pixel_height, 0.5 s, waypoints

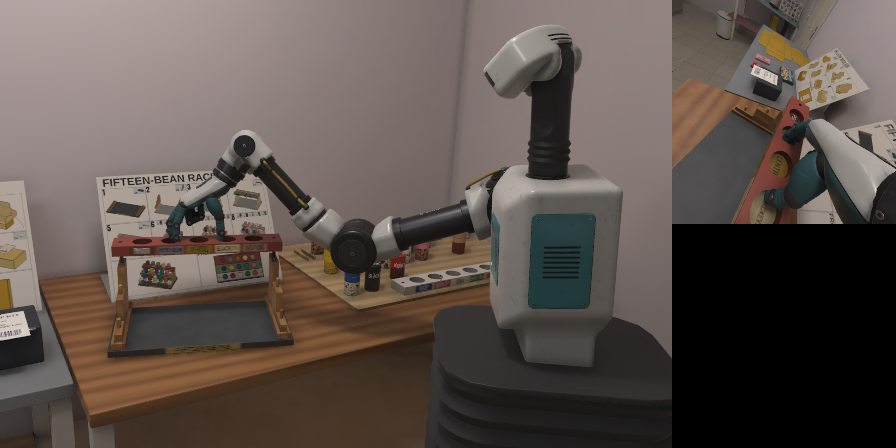R -275 431 1306, 2 99 -10, -98 -1 -21, 72, tips 15 4 125, 24 90 126, 7 91 125, -10 42 56, -22 42 51. Base. Camera 612, 1 28 96, 100 -4 0

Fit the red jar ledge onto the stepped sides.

R198242175500500500486t500522499i502490500m497488499r500500500l500500500 B500500501
